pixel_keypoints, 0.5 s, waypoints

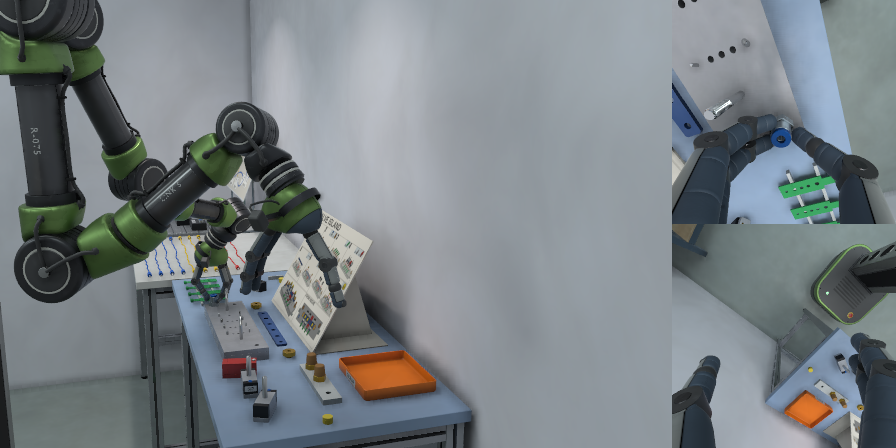R -62 94 1034, 0 98 21, -88 -10 47, 126, tips 0 -75 146, 12 74 147, -12 74 147. L -334 194 1955, 0 98 21, -99 -3 14, 15, tips 0 16 145, 12 -16 147, -12 -17 147. Base. Camera 1453, 0 -98 -21

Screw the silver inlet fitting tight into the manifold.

R455474501501607501414586501t500500500i500500500m500500500 L376541499371609489383603510t500505500i500495500m500496500 B500500500
